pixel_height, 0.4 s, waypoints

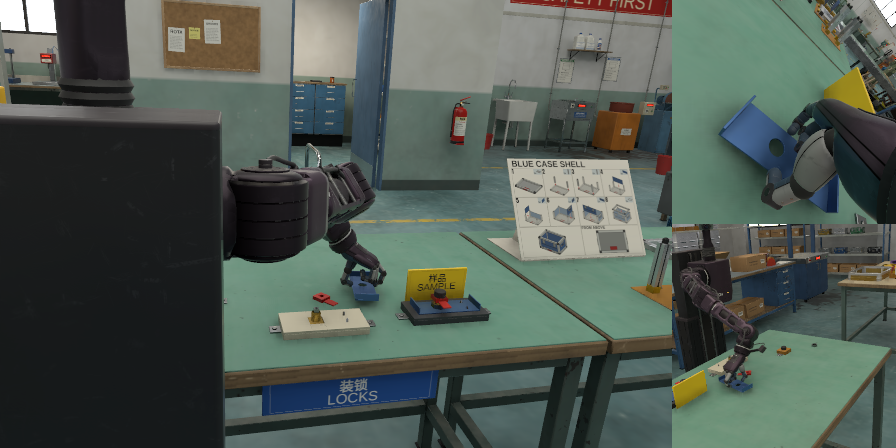R 88 494 1104, 0 100 0, 100 0 7, 29, tips 13 11 91, 13 69 92, 5 37 59, -8 34 53, -18 33 47. Base. Camera 504, 2 30 95, 100 -5 0

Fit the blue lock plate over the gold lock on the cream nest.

R363275036500500500485t500509498i501488497m500500498r500501498l500500498 B500500500
